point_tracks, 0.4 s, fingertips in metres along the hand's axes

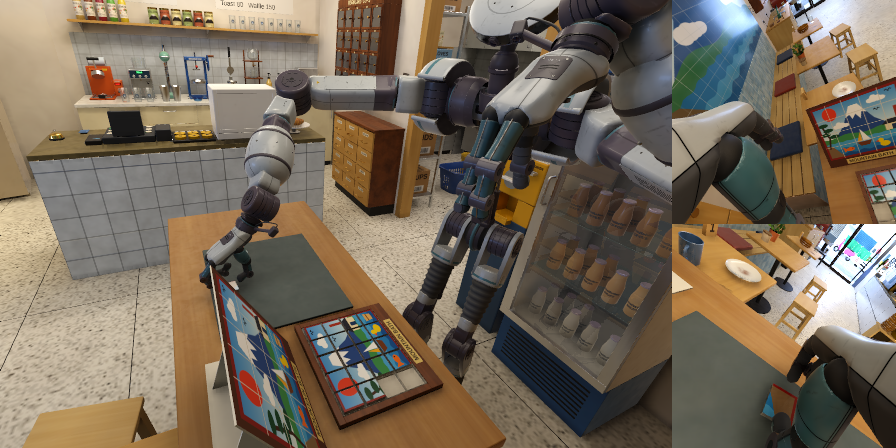R -309 172 1004, -4 88 47, -87 20 -46, 28, tips 24 24 134, 24 92 135, 9 54 93. L 211 -46 453, -5 88 46, 75 -28 60, 119, tips 22 14 152, 30 -130 154, 6 -130 154. Base. Camera 666, 5 -88 -47
0: (223.3, 247.5, 0.947)
1: (236.2, 280.3, 1.015)
2: (219.4, 285.0, 0.993)
3 thumb: (0.024, 0.024, 0.134)
4 index: (0.024, 0.092, 0.135)
5 middle: (0.009, 0.054, 0.093)
10: (525.2, 90.0, 0.397)
11: (520.4, 177.3, 0.494)
12: (469.9, 200.6, 0.411)
13 thumb: (0.022, 0.014, 0.152)
14 index: (0.030, -0.130, 0.154)
15 middle: (0.006, -0.130, 0.154)
base: (0.000, 0.000, 0.000)

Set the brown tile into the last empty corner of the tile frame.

0: (223.9, 251.6, 0.953)
1: (236.7, 284.0, 1.021)
2: (219.9, 288.7, 0.999)
3 thumb: (0.024, 0.025, 0.134)
4 index: (0.025, 0.091, 0.135)
5 middle: (0.009, 0.054, 0.092)
10: (525.3, 90.3, 0.397)
11: (520.5, 177.6, 0.494)
12: (470.0, 201.0, 0.411)
